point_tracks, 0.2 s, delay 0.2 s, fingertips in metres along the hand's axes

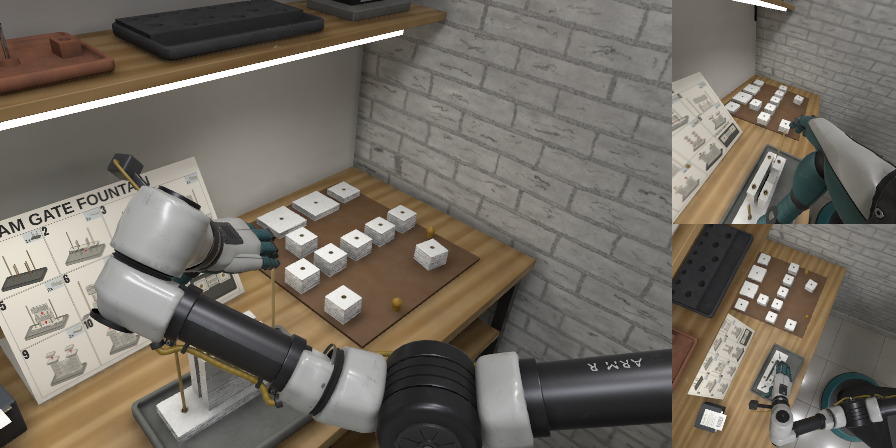R -166 64 725, -33 56 76, 70 -39 60, 96, tips 15 -26 114, 21 121 114, 4 121 116, -12 122 112, -28 115 94. Base. Camera 1575, 6 -83 -56
0: (228.2, 219.7, 0.635)
1: (174.0, 290.0, 0.690)
2: (246.3, 252.3, 0.760)
3 thumb: (0.015, -0.026, 0.114)
4 index: (0.021, 0.121, 0.114)
5 middle: (0.004, 0.121, 0.116)
6 ring: (-0.012, 0.122, 0.112)
7 little: (-0.028, 0.115, 0.094)
base: (0.000, 0.000, 0.000)

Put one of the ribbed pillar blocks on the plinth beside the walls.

0: (229.3, 217.9, 0.642)
1: (175.5, 287.9, 0.697)
2: (247.0, 251.0, 0.767)
3 thumb: (0.015, -0.027, 0.114)
5 middle: (0.004, 0.121, 0.115)
7 little: (-0.028, 0.117, 0.092)
base: (0.031, -0.098, 0.190)
